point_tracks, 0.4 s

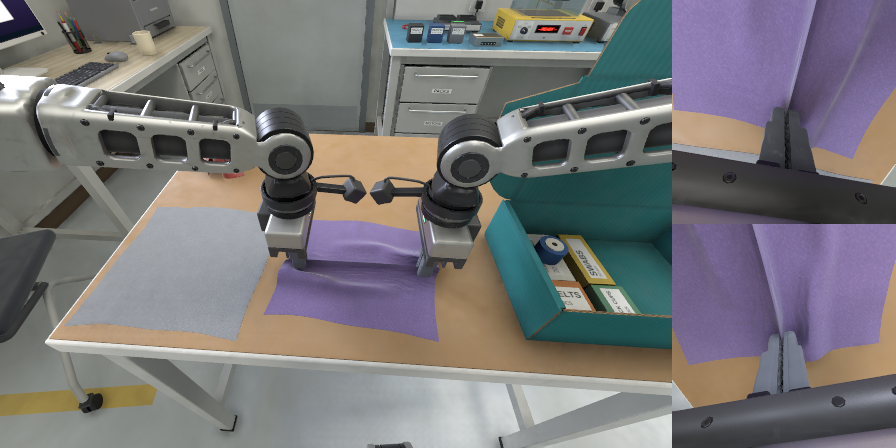R 141 68 453, 0 70 71, 8 -71 70, 2. L -59 56 465, 0 69 72, -8 72 -69, 2. Base. Head -3 46. Camera 392, 0 -70 -72
0: (444.6, 210.7, 0.368)
1: (424.8, 271.7, 0.446)
2: (423.0, 260.3, 0.461)
10: (290.5, 202.5, 0.378)
11: (297.7, 262.9, 0.457)
12: (300.0, 251.9, 0.473)
base: (0.000, 0.000, 0.000)
head: (-0.050, 0.801)

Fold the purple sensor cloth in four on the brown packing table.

0: (452.1, 191.5, 0.343)
1: (430.0, 260.1, 0.420)
2: (427.7, 247.6, 0.437)
10: (287.5, 182.6, 0.354)
11: (295.3, 250.9, 0.432)
12: (298.1, 238.2, 0.449)
